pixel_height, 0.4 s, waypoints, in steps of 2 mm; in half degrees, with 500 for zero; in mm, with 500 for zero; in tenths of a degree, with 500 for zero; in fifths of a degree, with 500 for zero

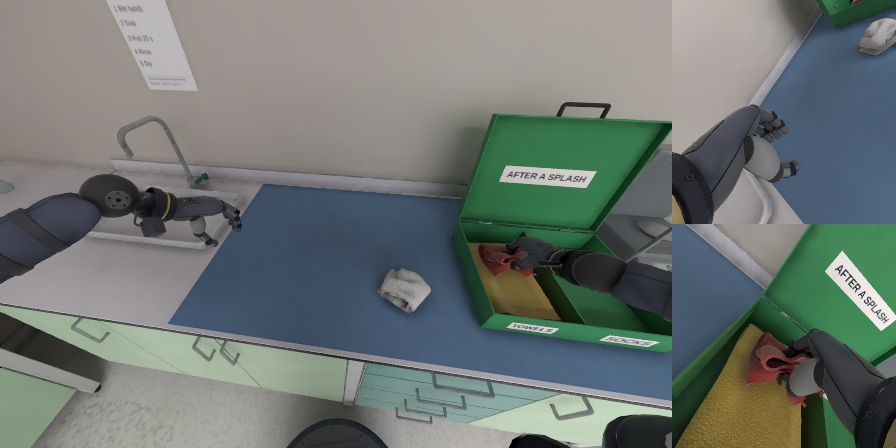R 490 509 389, 3 97 24, 14 -24 96, 7, tips 13 40 122, 21 61 125, 4 63 125, -12 59 122, -27 59 109. L -278 402 393, 10 99 10, -68 14 -72, 45, tips 15 -17 124, 21 -77 125, 4 -77 126, -13 -78 122, -28 -80 109. Base. Head -6 43. Camera 1477, 0 68 73, 100 0 0

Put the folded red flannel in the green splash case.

R511270480500500500493t504514495i500490497m500494498r500499499l500500500 L224233538500500500501t500500500i500500500m500500500r500501500l500500500 B500500500
